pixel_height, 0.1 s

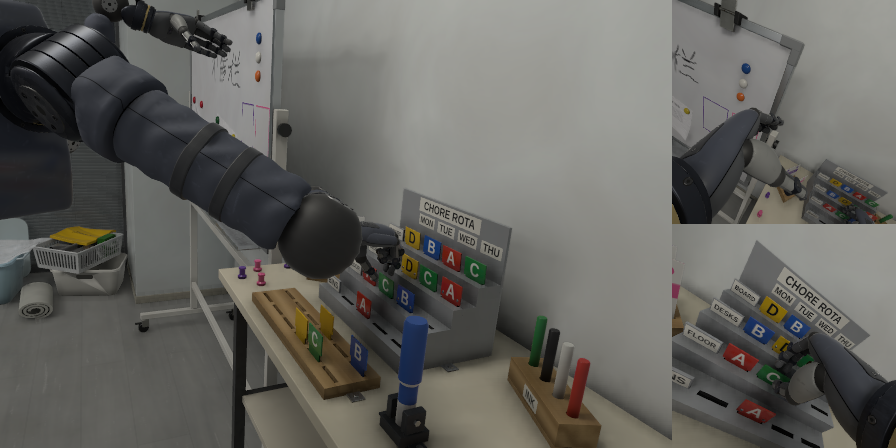R 114 346 955, 29 93 22, 84 -36 40, 17, tips 15 30 124, 24 63 126, 7 63 125, -10 42 59, -22 40 54. L -286 -71 1224, 83 49 -27, -38 15 -91, 96, tips 15 12 123, 21 -106 124, 4 -106 125, -13 -107 122, -28 -104 102. Base. Camera 468, 2 26 97, 100 -7 0

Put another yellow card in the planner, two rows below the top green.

R375270125495466506502t500500500i499501499m500501500r500497504l501499504 L211044539500500500500 B500500500
